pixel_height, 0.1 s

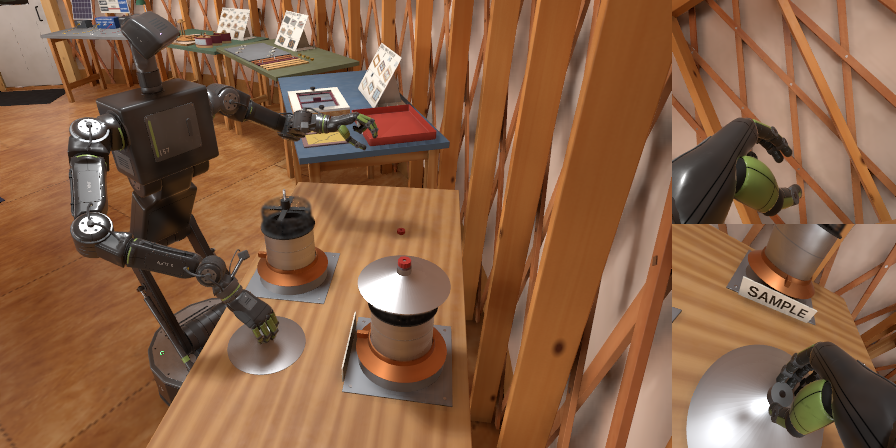R -230 893 908, 6 99 11, 88 0 -47, 24, tips 15 28 124, 21 67 125, 4 68 125, -12 63 122, -28 64 109. L 77 562 1389, 71 64 -29, -68 74 -3, 36, tips 15 -21 125, 23 -72 125, 7 -72 125, -10 -40 66, -21 -39 59. Base. Camera 943, -2 53 85, 100 4 0

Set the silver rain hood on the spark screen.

R263326062500500500485t502520493i499487497m500492498r500499500l500500500 L367139381500500500501t500500500i500499500m500500500r500500500l500500499 B500500500
